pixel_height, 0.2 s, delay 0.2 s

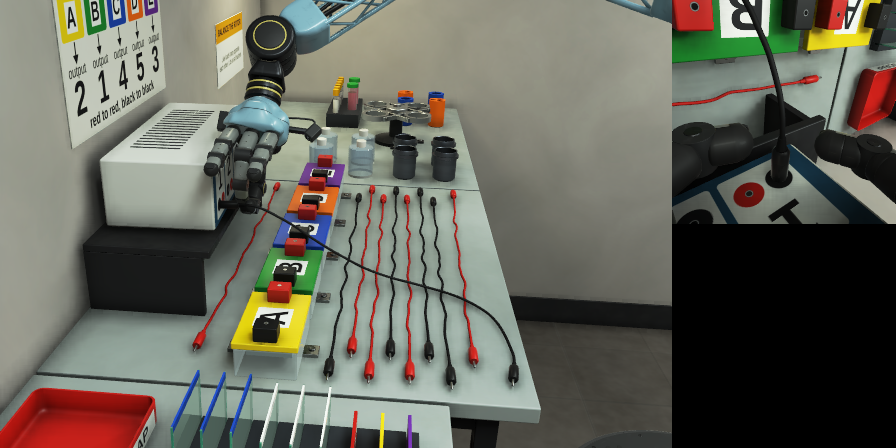R -135 403 1010, -12 78 -62, -3 -63 -78, 41, tips 0 -33 159, 30 125 157, 0 31 160, -30 125 157. Base. Camera 550, 1 39 92, 100 -2 0

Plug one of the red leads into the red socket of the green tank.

R248193162501501499505t500497500i500501499m500502500r500500500 B500500500
